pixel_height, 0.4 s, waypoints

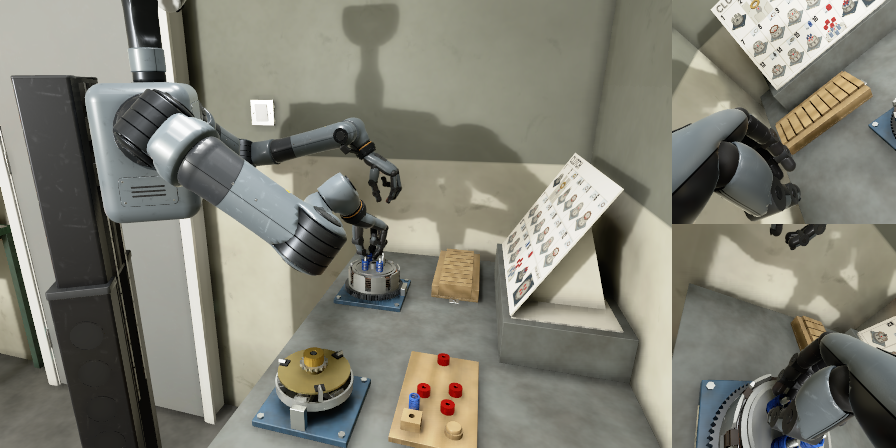R 79 422 1084, 1 100 5, 80 -4 60, 12, tips 17 33 124, 25 61 125, 6 61 124, -14 43 56. L 139 320 1284, 0 100 1, -95 0 30, 13, tips 17 -32 124, 25 -62 124, 6 -61 124, -13 -40 66. Base. Camera 524, 0 30 95, 100 1 0

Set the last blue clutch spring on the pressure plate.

R367253102500500500512t500494500i501506500m500506500r500497507 L383197204500500500501t500500500i500500500m500500500r500500500 B500500500
